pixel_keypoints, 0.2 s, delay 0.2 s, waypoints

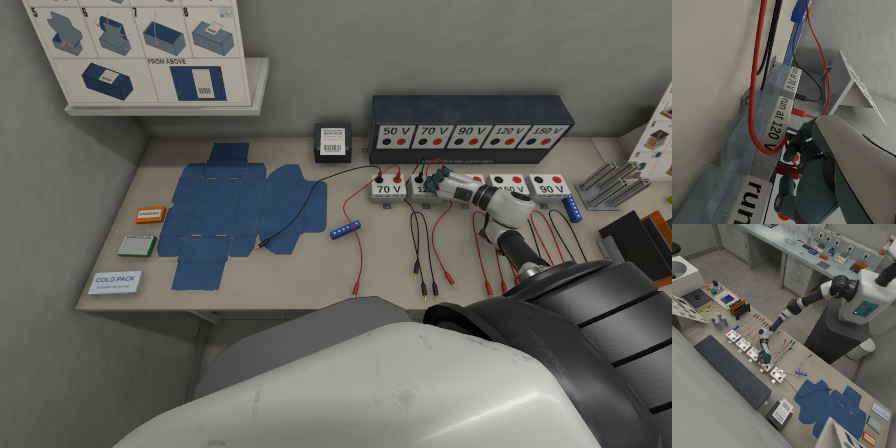R 297 -142 822, -14 -64 76, -99 7 -13, 6, tips 12 32 105, 18 63 108, 7 44 64, -10 43 57, -22 41 52. Base. Head -20 60. Camera 714, 0 -49 -87

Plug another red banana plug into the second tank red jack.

R627464445612427452601428450t505498501i499502500m500499509r500498508l501498507 B500500500
